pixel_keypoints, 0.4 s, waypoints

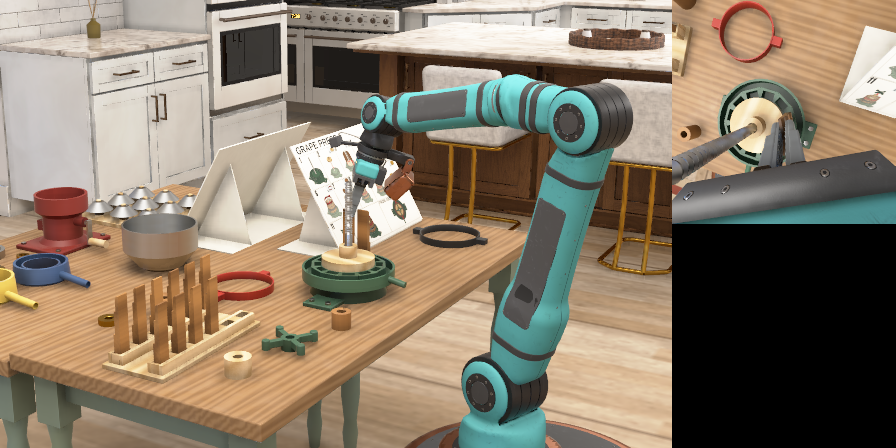R 34 -31 2374, -32 91 25, 1 -26 97, 6. Camera 798, 0 -96 -28

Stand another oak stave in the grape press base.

R532404500514482496514474504
